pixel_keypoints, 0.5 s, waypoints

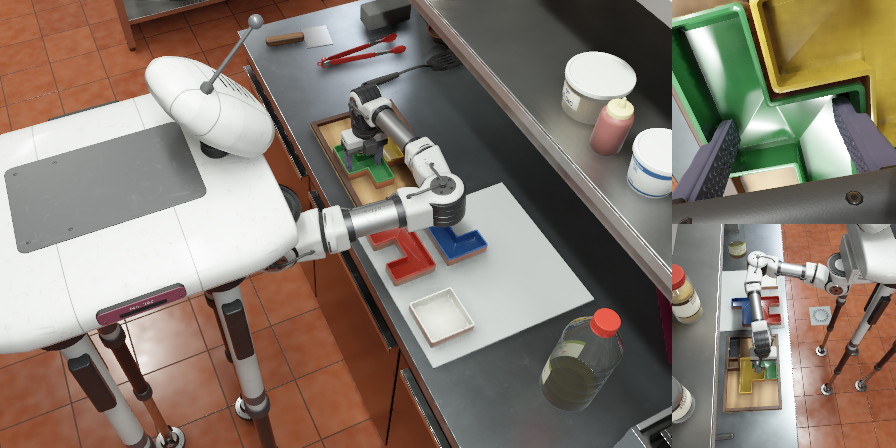R 72 -157 1796, 0 62 78, 92 -30 24, 72. Base. Camera 1352, -1 -61 -79

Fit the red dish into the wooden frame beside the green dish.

R527353492511410493541396492 B500500500
